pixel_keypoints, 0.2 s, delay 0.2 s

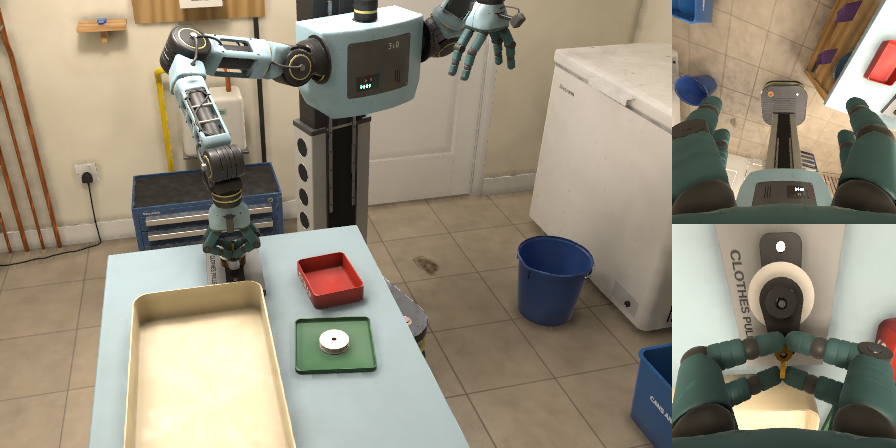R -219 69 1421, 1 86 51, 98 -10 15, 0, tips 19 -6 108, 19 8 109, -19 6 108, -19 -9 109. L 310 -333 1405, 0 86 52, -84 28 -47, 112, tips 19 66 131, 19 -66 131, -19 -66 131, -19 66 131. Base. Camera 859, 0 -86 -52

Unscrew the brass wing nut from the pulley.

R392473500389547501406546500t500489500i500511500m500512500r500488500 L651177501621272500667256500 B500500500
